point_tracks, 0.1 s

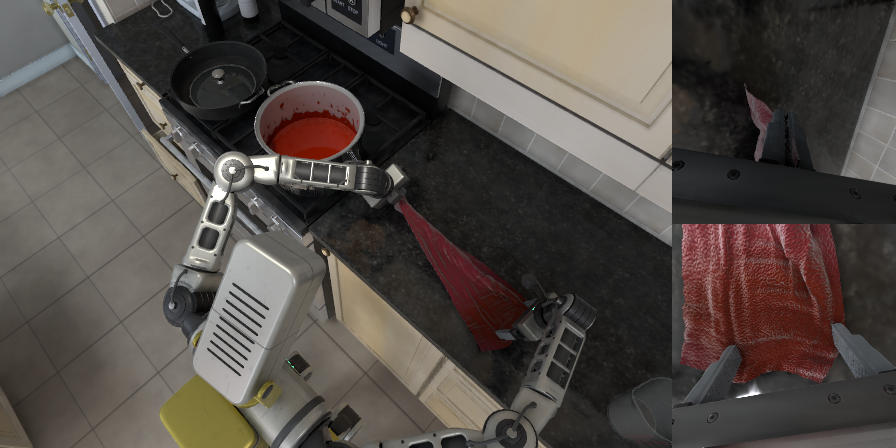R 440 234 1067, -16 27 95, 75 -59 30, 99. L 171 -86 1160, 49 6 87, 68 -65 -34, 2. Camera 1996, -5 -50 -86
0: (545.2, 314.9, 0.953)
1: (499.3, 334.5, 1.049)
2: (530.0, 302.8, 1.084)
10: (381.2, 184.5, 1.056)
11: (402.2, 188.0, 1.157)
12: (396.2, 193.6, 1.164)

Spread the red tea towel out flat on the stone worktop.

0: (545.4, 315.9, 0.955)
1: (499.7, 335.6, 1.051)
2: (530.3, 304.0, 1.086)
10: (381.4, 184.5, 1.056)
11: (402.1, 188.3, 1.157)
12: (396.7, 193.4, 1.164)
